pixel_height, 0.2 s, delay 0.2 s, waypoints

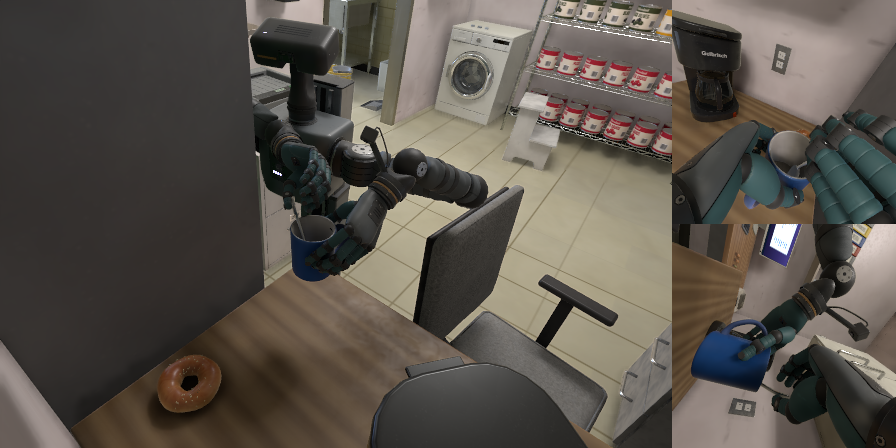R -39 382 553, -23 19 -95, 93 -26 -28, 20, tips 15 30 124, 21 64 125, 4 64 125, -12 65 122, -28 66 109. L -6 449 530, -78 62 2, 2 -1 100, 73, tips 15 -6 125, 21 -96 127, 4 -91 125, -13 -90 122, -27 -91 109. Camera 640, 4 61 79, 100 -7 0

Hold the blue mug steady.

R299191268500500500519t500491500i500509500m500509500r500510500l500510500 L315241192500499500485t503466495i500513502m500517498r500500500l500499500
